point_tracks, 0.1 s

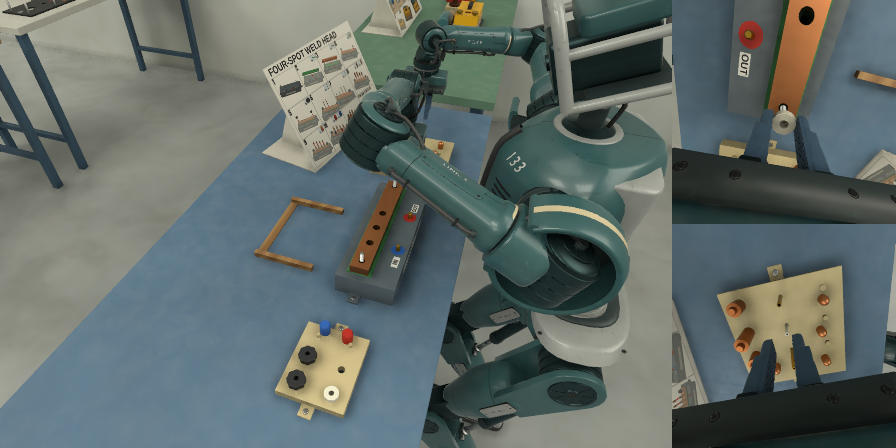R 233 -305 1229, 1 73 68, 94 22 -25, 20. L 140 -126 1048, 1 74 67, -94 -22 26, 25. Base. Camera 736, -1 -74 -68
0: (425.0, 70.2, 1.147)
1: (412.4, 111.1, 1.234)
2: (426.8, 113.3, 1.224)
10: (399.2, 123.9, 0.967)
11: (385.4, 167.4, 1.054)
12: (404.0, 171.1, 1.042)
base: (0.000, 0.000, 0.000)

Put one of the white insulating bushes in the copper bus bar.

10: (398.7, 129.1, 0.976)
11: (390.1, 172.9, 1.059)
12: (398.3, 174.6, 1.054)
